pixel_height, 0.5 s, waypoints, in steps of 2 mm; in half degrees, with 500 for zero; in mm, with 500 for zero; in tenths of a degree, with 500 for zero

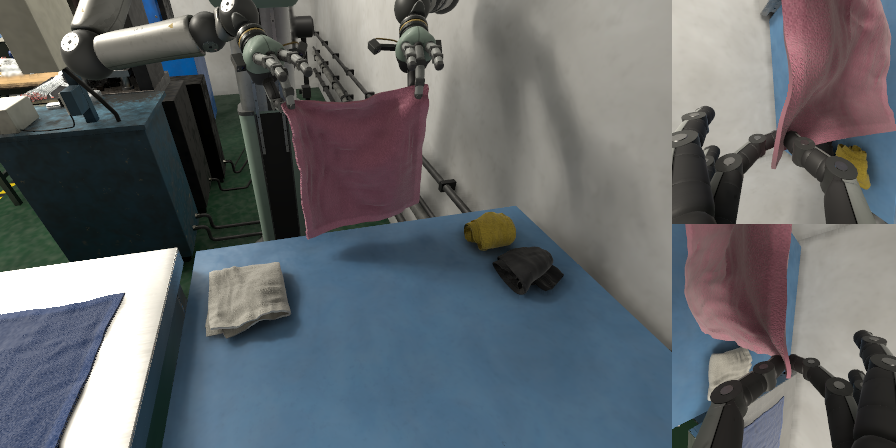R -92 218 631, 44 52 -73, 26 -85 -45, 0, tips 0 -7 145, 23 78 145, 0 10 148, -23 78 145. L 153 219 678, -4 52 -85, 3 85 52, 0, tips 0 8 145, 23 -78 145, 0 -9 147, -23 -78 145. Base. Camera 1378, -1 62 78, 100 2 0

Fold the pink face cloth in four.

R284098578502498501500t500525485i500500500m500461475r500500500 L408088578502500500500t500474485i500499500m500538475r500500500 B500500500
